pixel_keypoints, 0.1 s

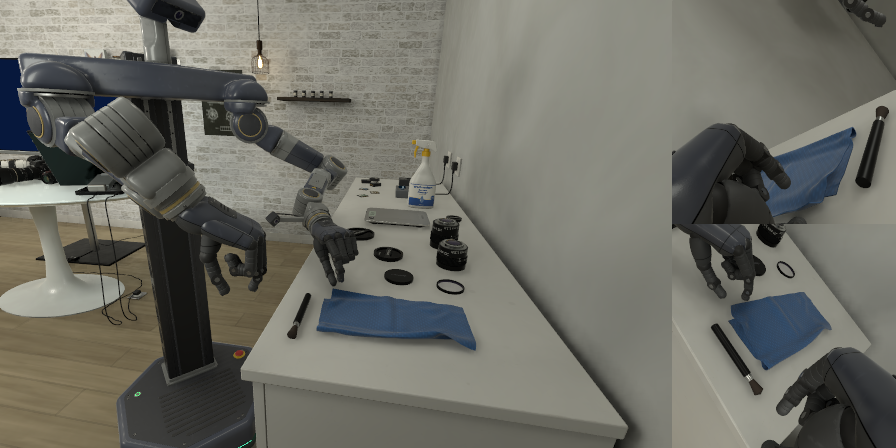R -141 88 475, -2 95 31, 95 -7 29, 13, tips 15 27 124, 15 67 126, 7 44 74, -10 40 66, -22 39 60. L 0 110 669, 22 94 -26, -35 32 88, 15, tips 15 -26 124, 15 -69 125, 6 -44 74, -10 -40 66, -22 -39 60. Camera 346, 3 -95 -31

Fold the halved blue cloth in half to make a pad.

R397470500393589501413586499t500500500i500500500m500500500r500500500l501500499 L491496506497579493500576505t500494500i500506500m500500501l500500500
